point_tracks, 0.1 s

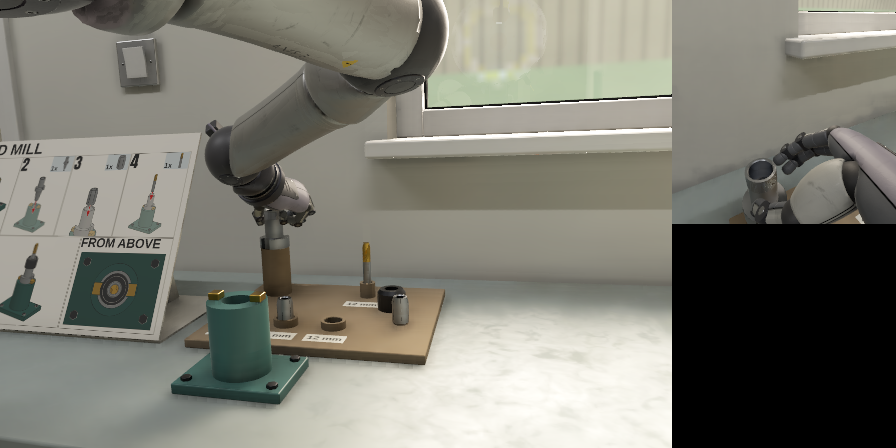R -91 -8 839, -31 53 79, 90 -10 43, 36, tips 13 17 104, 20 65 105, 5 66 104, -8 34 55. Base. Camera 1051, -4 -98 -17
0: (295.3, 169.4, 0.744)
1: (257.3, 219.4, 0.827)
2: (292.3, 215.7, 0.851)
3: (0.013, 0.017, 0.104)
4: (0.020, 0.065, 0.105)
5: (0.005, 0.066, 0.104)
6: (-0.008, 0.034, 0.055)
base: (0.000, 0.000, 0.000)

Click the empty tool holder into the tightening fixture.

0: (292.2, 177.3, 0.755)
1: (252.3, 226.2, 0.836)
2: (293.2, 221.6, 0.864)
3: (0.013, 0.010, 0.104)
4: (0.020, 0.068, 0.105)
5: (0.005, 0.069, 0.106)
6: (-0.009, 0.034, 0.056)
